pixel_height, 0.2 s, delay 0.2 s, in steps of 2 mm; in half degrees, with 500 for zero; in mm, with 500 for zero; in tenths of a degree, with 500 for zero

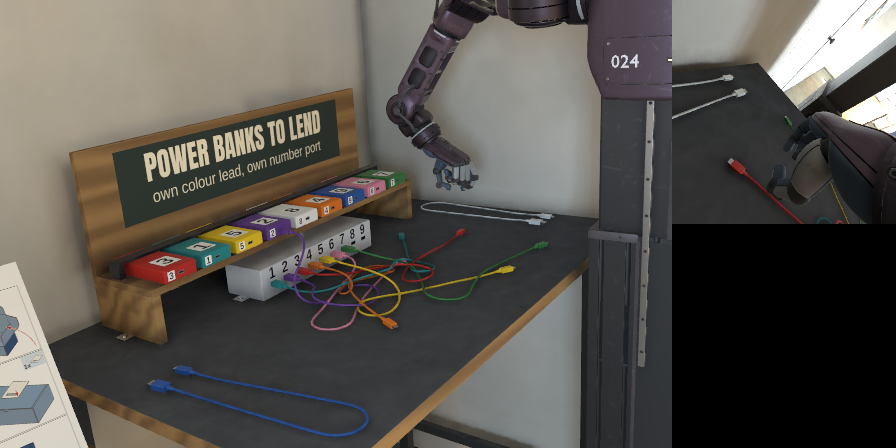R 214 383 1447, 0 100 0, 88 0 -47, 10, tips 14 23 90, 14 56 91, 5 36 62, -8 34 55, -18 33 50. Base. Camera 1322, -2 29 96, 100 9 0

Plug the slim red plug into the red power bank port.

R455214444501501500501t500500500i500500500m500500500r500500499l499500500 B500500500
